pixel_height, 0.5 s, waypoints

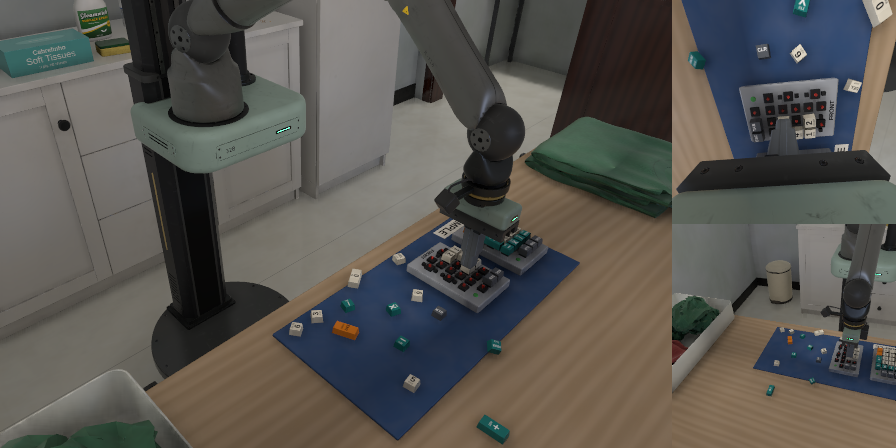R 230 545 691, 0 100 0, -70 0 71, 0. Base. Camera 596, 1 57 82, 100 -2 0

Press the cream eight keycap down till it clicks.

R461256061497489501515 B500500500
